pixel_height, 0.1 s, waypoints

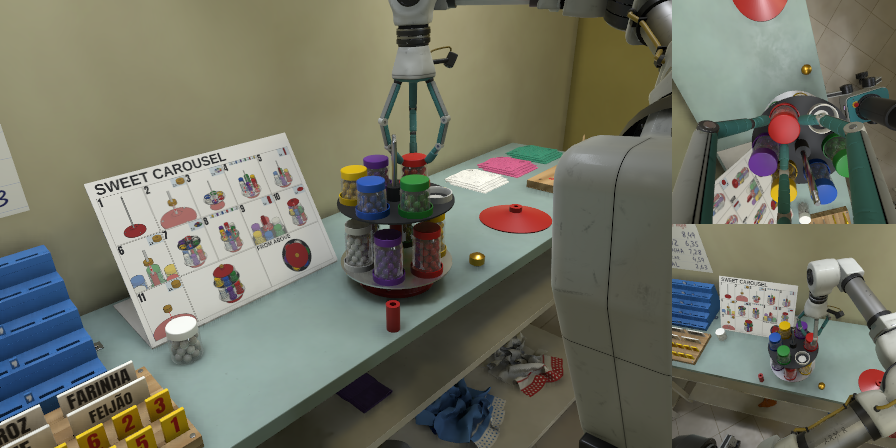R 132 290 948, 0 100 0, -12 0 -99, 48, tips 0 -31 199, 26 16 199, -26 15 199. Base. Camera 527, -3 41 91, 100 6 0

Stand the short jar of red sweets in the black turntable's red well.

R412139268500500500503t500499500i502501500m498501500 B500500500
